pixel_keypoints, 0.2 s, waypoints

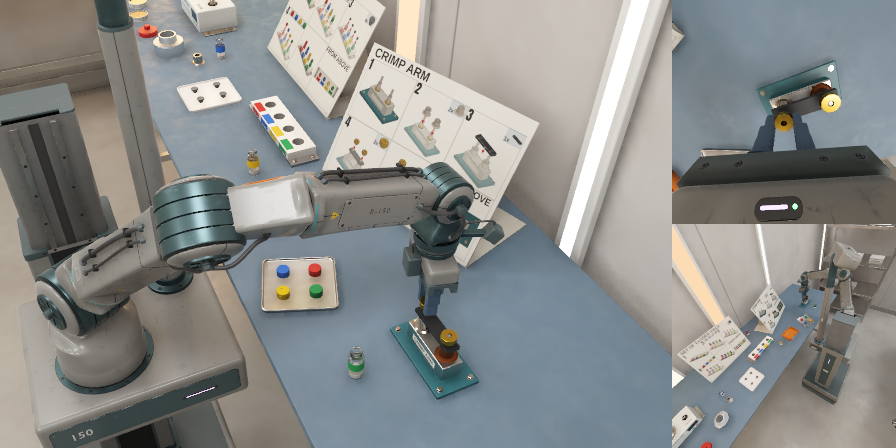R 148 124 1121, -1 75 66, 17 65 -74, 24. Base. Camera 929, 0 -76 -65

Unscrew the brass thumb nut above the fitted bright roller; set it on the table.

R597523495588598487591611503 B500500500
